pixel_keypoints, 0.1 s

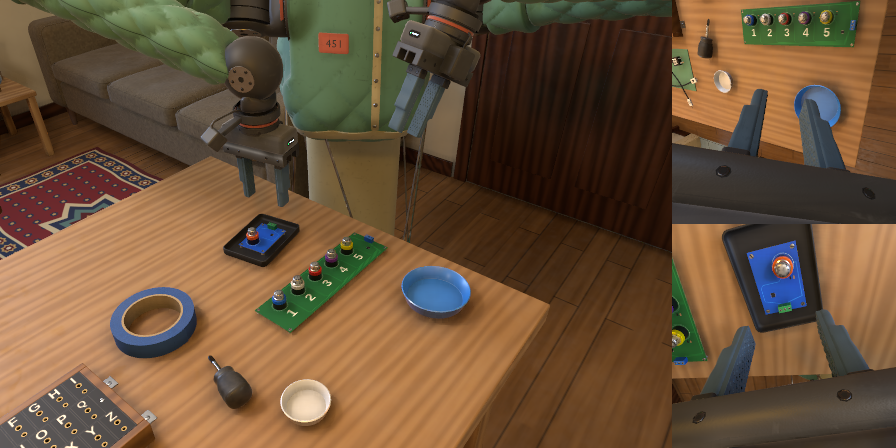R -115 -51 880, 2 81 59, -89 -26 38, 55. L 97 -134 725, -37 88 30, 72 6 69, 30. Camera 556, -1 -81 -58

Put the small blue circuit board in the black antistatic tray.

R421329481448441483409424483 L608220500
